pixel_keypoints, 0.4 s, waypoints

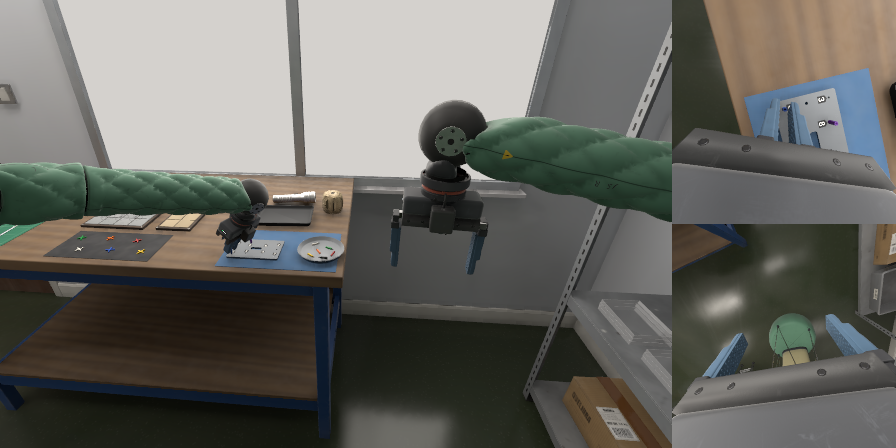R 158 62 559, 0 88 47, 98 9 -17, 110. L -302 66 971, -43 64 63, 51 -40 76, 13. Camera 550, 0 -88 -47

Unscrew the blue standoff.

R604454501 L385500470400533489387535509
